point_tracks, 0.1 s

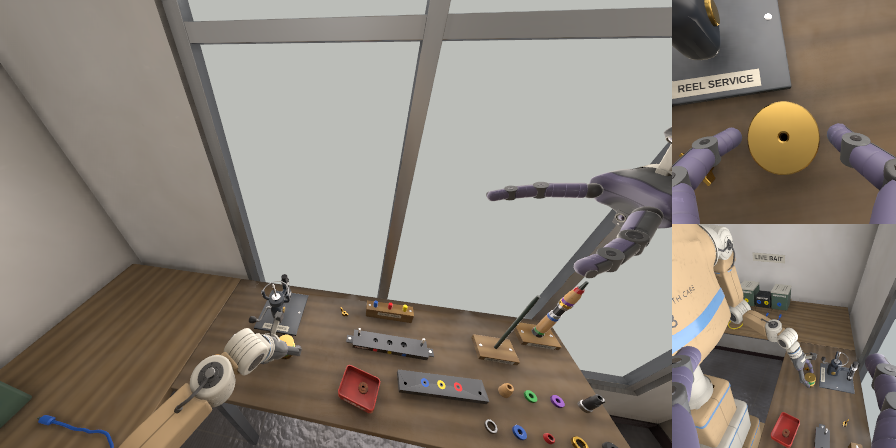R 246 -2 277, -95 27 15, -3 -57 82, 126, tips 0 -74 146, 0 74 147. L -157 370 686, 14 43 89, 96 16 -23, 68, tips 0 42 146, 0 -42 147. Base. Camera 740, 0 -81 -58
0: (647.3, 193.4, 0.258)
1: (591.2, 264.1, 0.217)
2: (497.2, 194.0, 0.337)
3: (0.000, -0.074, 0.146)
4: (0.000, 0.074, 0.147)
10: (267.5, 346.3, 0.579)
11: (296.8, 347.9, 0.676)
12: (270.9, 339.8, 0.696)
13: (0.000, 0.042, 0.146)
14: (0.000, -0.042, 0.147)
base: (0.000, 0.000, 0.000)

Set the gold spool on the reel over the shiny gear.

0: (648.4, 193.5, 0.258)
1: (592.4, 264.4, 0.216)
2: (497.9, 194.0, 0.336)
10: (267.5, 346.5, 0.579)
11: (296.0, 347.6, 0.677)
12: (271.6, 340.1, 0.695)
13: (0.000, 0.037, 0.146)
14: (0.000, -0.037, 0.147)
